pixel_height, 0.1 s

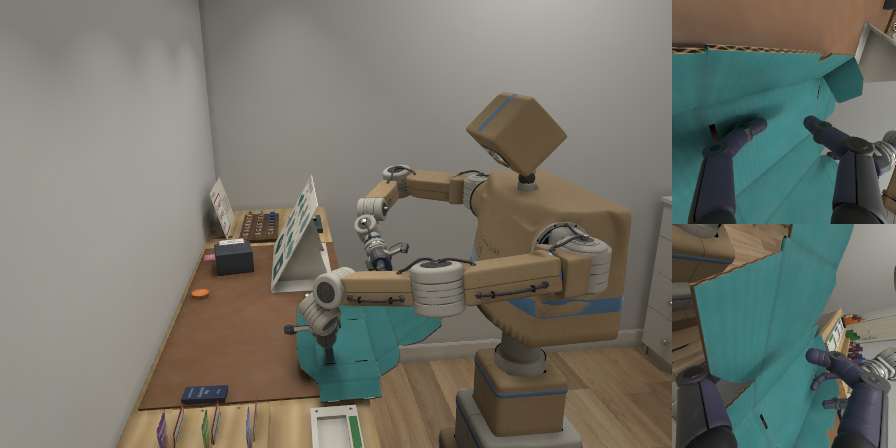R 136 606 1283, 24 49 -83, -35 -76 -55, 47, tips 0 -33 131, 0 31 131. L -37 650 1148, 4 67 74, -14 -73 67, 42, tips 0 31 146, 0 -27 146. Base. Camera 693, -1 30 95, 100 3 0

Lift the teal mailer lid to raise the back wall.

R383287107505516486497t500504499i500500500 L328340033501500499528i500472501 B500500500
